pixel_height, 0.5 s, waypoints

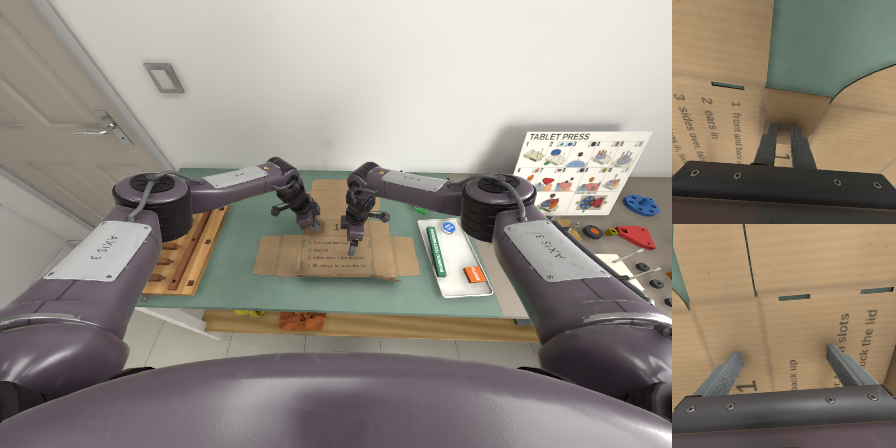R 53 678 423, -8 100 0, 0 0 -100, 104. L -71 670 473, 30 95 5, -8 -3 100, 16. Base. Head 0 54. Camera 694, 0 81 58, 100 0 0

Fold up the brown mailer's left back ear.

R350240003500499501501 L307219057500500499500 B500500500 E503500
